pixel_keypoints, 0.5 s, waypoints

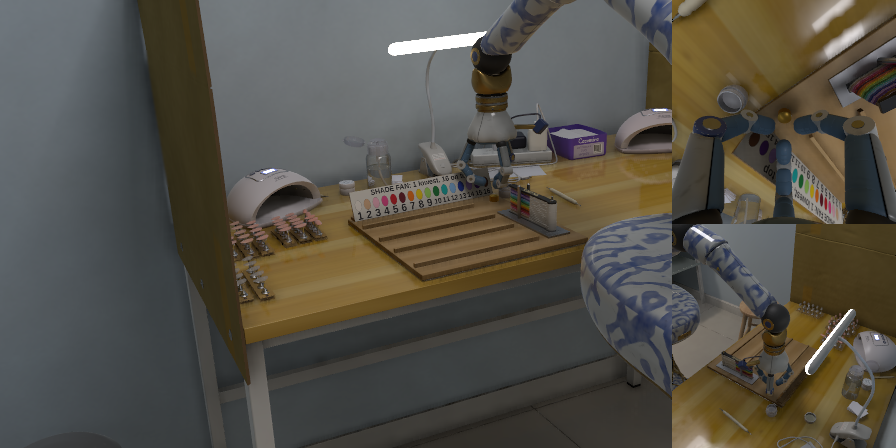R 305 -75 1460, 8 94 32, -70 28 -66, 23, tips 0 -19 133, 17 10 133, -17 10 133. Base. Camera 477, -8 -94 -33

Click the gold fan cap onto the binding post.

R655373505661457506648467504t500500500i500500500m500500500 B500500500
